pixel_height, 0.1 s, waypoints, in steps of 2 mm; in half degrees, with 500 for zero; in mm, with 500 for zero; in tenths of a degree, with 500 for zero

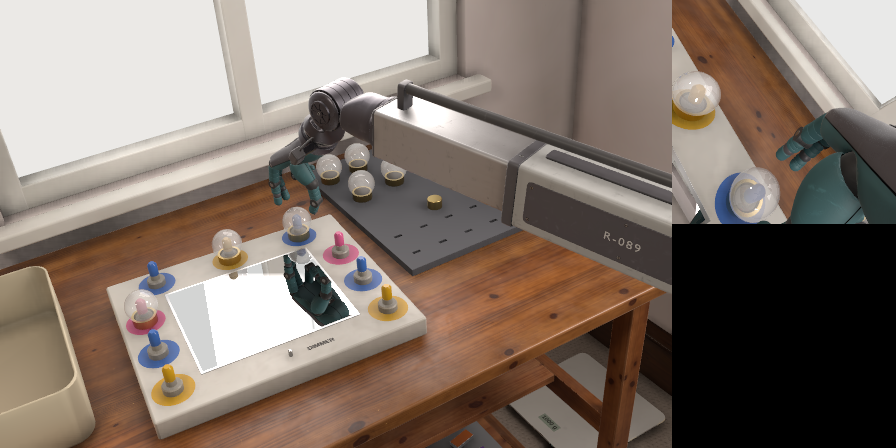R -136 683 1147, 2 100 0, -76 1 65, 59, tips 13 10 122, 23 84 123, 4 84 123, -8 29 68, -17 31 61. Base. Camera 1566, -5 54 84, 100 10 0

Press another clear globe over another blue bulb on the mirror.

R319165459500501501506t501497500i500504500m502504500r499502509l500501508 B500500500
